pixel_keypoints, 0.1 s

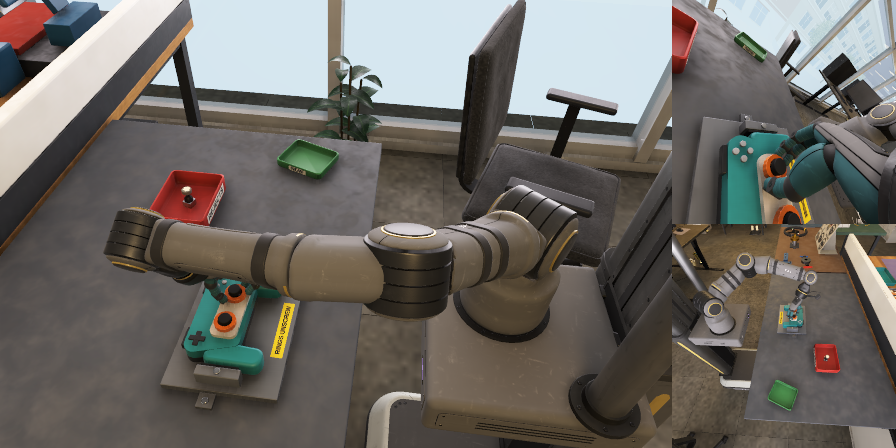R -155 103 780, -1 71 70, 81 -40 42, 27, tips 13 20 104, 20 60 105, 5 58 105. Base. Camera 1560, 1 -72 -70

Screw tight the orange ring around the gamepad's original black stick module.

R387517501383610500413588501t500499500i500501500m500502500 B500500500
